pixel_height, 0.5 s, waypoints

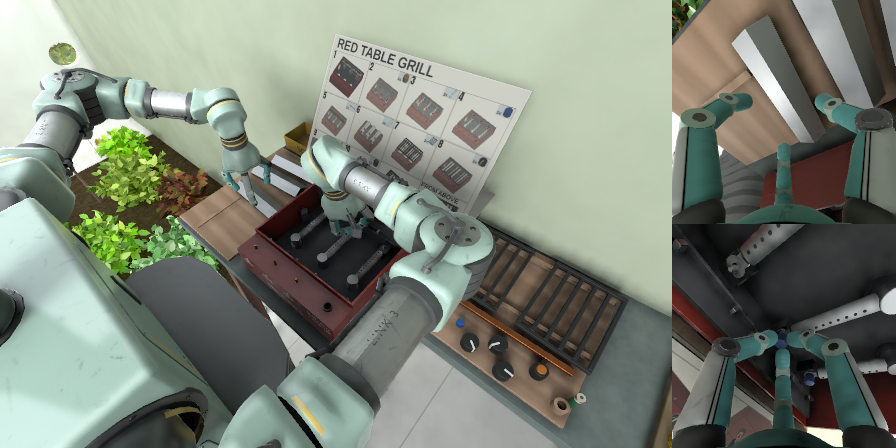R -3 617 512, 16 97 18, -97 12 22, 14, tips 0 -17 146, 12 6 146, -14 6 146. L -268 617 653, 0 100 0, 72 0 70, 80, tips 0 48 147, 42 -24 147, -42 -24 146. Base. Camera 676, -5 77 64, 100 7 0

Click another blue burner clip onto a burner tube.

R353218074493500506492t500509500i493497501m499502501 L251188059500500500501t500501500i500500500m500500500 B500500500
